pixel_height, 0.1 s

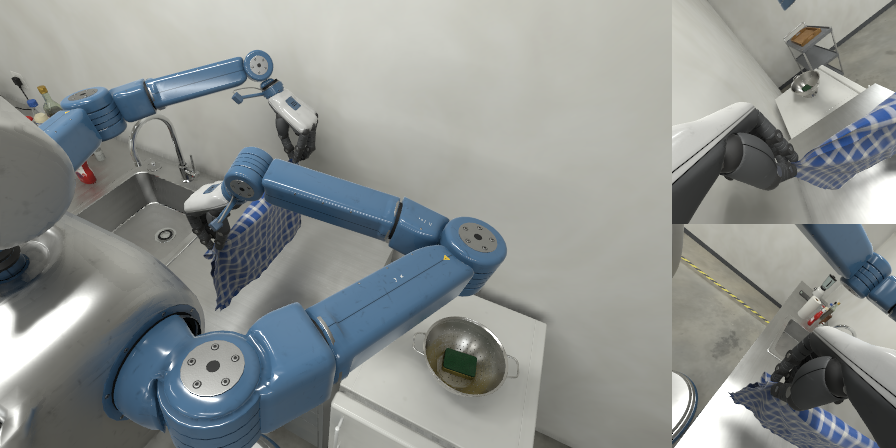R -272 709 617, 0 100 1, -90 -1 44, 0, tips 26 57 177, 36 77 179, 8 66 176, -15 60 80, -31 60 72. L -98 698 961, 0 100 -1, -90 1 44, 0, tips 22 -51 178, 36 -69 178, 12 -71 179, -14 -61 79, -31 -59 72. Camera 1149, 2 72 69, 100 -3 0

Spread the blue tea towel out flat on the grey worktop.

R221242439t499534485i494481492m499489493r500500500l501500500 L300157450t503461484i493515493m495516491r500500500l501500500
